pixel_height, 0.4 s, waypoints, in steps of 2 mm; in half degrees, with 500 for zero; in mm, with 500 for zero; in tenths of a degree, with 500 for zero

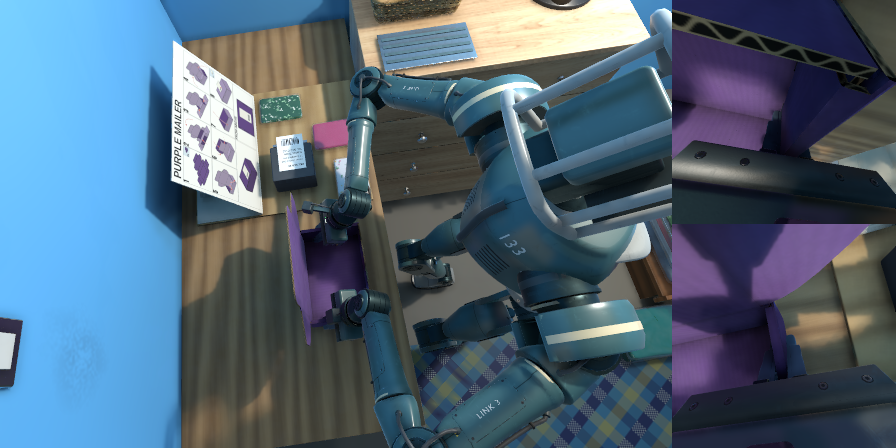R -103 994 340, -50 86 -7, -14 0 99, 9. L -70 996 110, -50 86 -7, 14 0 -99, 9. Base. Camera 1822, -5 94 35, 100 5 0

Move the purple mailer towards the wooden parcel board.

R316236404500501500491 L328322403500501499492 B500500500
